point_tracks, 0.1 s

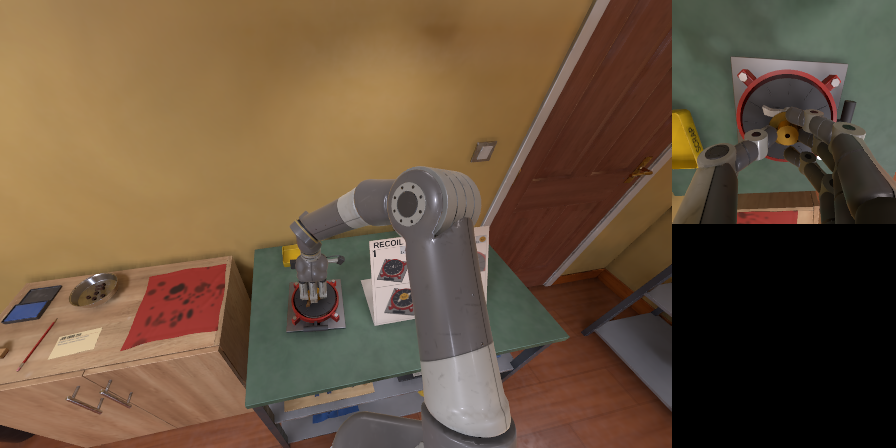R -75 223 888, 0 75 66, 8 66 -75, 25, tips 0 -21 176, 30 10 176, 0 28 179, -30 11 176. Base. Camera 851, 0 -75 -66
0: (311.0, 265.6, 0.808)
1: (312.9, 282.5, 0.904)
2: (313.2, 293.6, 0.871)
3: (0.000, -0.021, 0.176)
4: (0.030, 0.010, 0.176)
5: (0.000, 0.028, 0.179)
6: (-0.030, 0.011, 0.176)
base: (0.000, 0.000, 0.000)

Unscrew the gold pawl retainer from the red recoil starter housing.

0: (311.3, 265.4, 0.808)
1: (313.7, 282.0, 0.905)
2: (312.9, 293.9, 0.869)
3: (0.000, -0.023, 0.176)
4: (0.030, 0.012, 0.176)
5: (0.000, 0.030, 0.179)
6: (-0.030, 0.013, 0.176)
